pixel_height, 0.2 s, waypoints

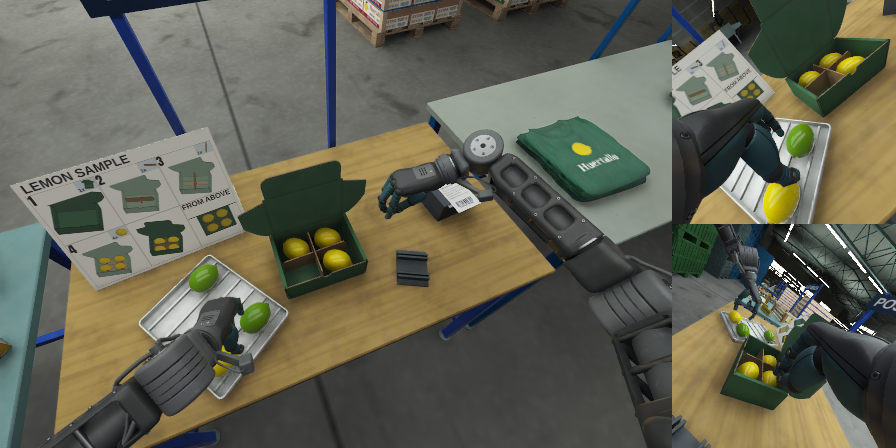R 120 551 398, -41 91 -8, -89 -42 -16, 0, tips 14 40 123, 24 47 125, 6 49 125, -10 41 61. L -196 627 158, 7 100 0, 16 -1 -99, 39, tips 15 -10 124, 14 -83 125, 6 -44 74, -10 -40 66. Camera 727, 0 83 55, 100 0 0

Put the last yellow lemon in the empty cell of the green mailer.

R388210177500500500501t500502499i500503501m500499500r500500500 L220345093497485501499t500500500i500500500m500501499r500500500
